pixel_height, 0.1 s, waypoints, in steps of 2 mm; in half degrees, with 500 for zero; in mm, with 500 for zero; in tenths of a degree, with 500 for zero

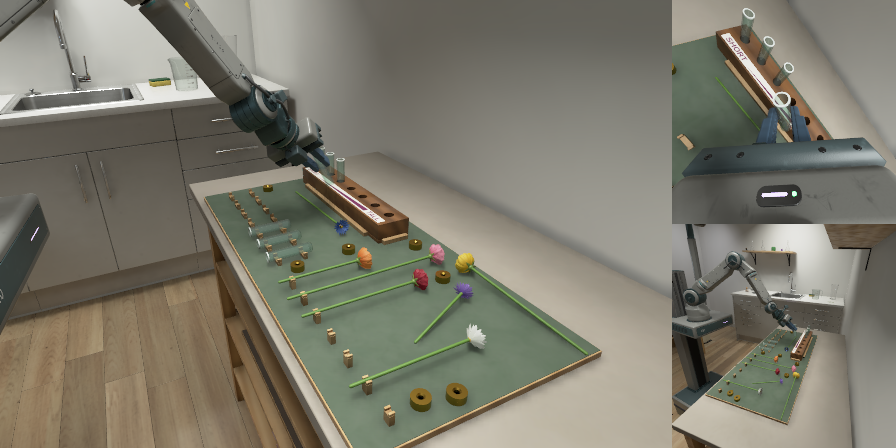R -44 322 963, 50 66 56, 85 -49 -19, 19. Base. Camera 1273, -1 44 90, 100 2 0

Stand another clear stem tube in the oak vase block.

R336158477534539522495
